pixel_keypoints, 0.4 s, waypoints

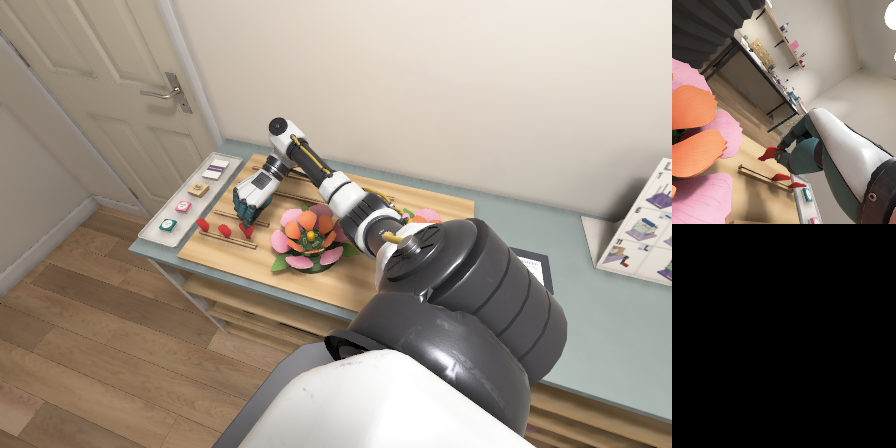R -225 -1 724, -44 74 51, -38 36 -85, 0, tips 15 40 124, 16 53 126, 6 44 63, -10 42 57, -22 41 52. Base. Head -53 53. Camera 691, 0 -60 -80

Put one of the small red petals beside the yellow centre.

R437428465425486472418491462t501507498i501493497m500500500r501499500l500501499 B500500500
